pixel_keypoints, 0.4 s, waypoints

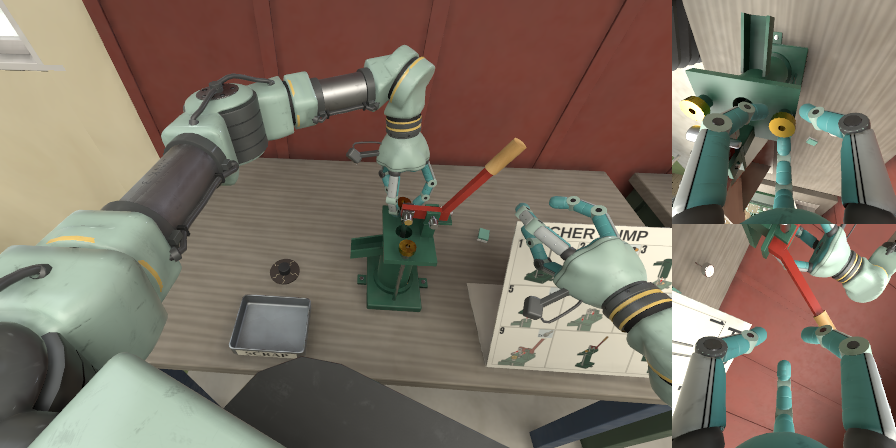R 302 -11 491, -23 -64 73, -3 -75 -66, 46, tips 0 -31 147, 27 15 146, -27 16 146. L 134 -44 664, 11 78 62, -52 -49 70, 42, tips 0 29 147, 25 -14 147, -25 -14 146. Base. Head 26 48. Camera 674, 0 -67 -75

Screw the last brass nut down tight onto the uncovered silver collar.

R765578501691513503709459497t500500500i500500500m500500500 L567384498557457495575475502t500497500i498501500m502501500 B500500500
